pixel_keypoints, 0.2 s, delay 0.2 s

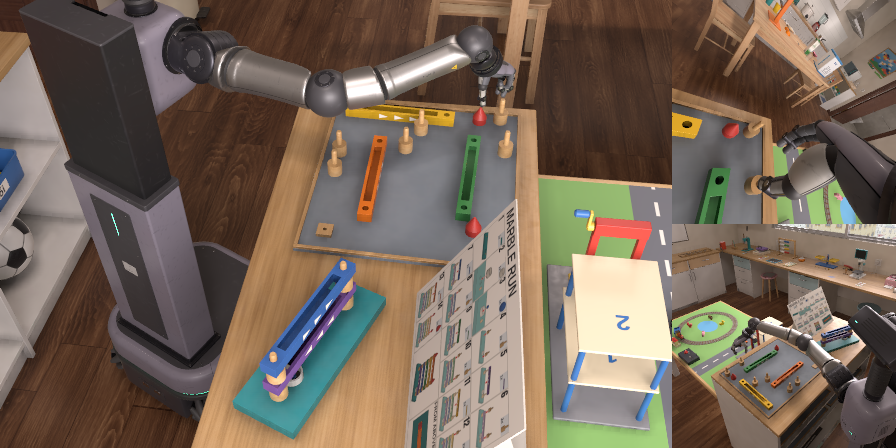R 334 -273 1652, 3 70 71, 76 -48 45, 43, tips 13 12 105, 20 67 106, 5 67 105, -9 34 56. Base. Camera 1961, -3 -70 -71

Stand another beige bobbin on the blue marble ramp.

R682257495662332501687325490t500500500i500500500m499500500 B500500500
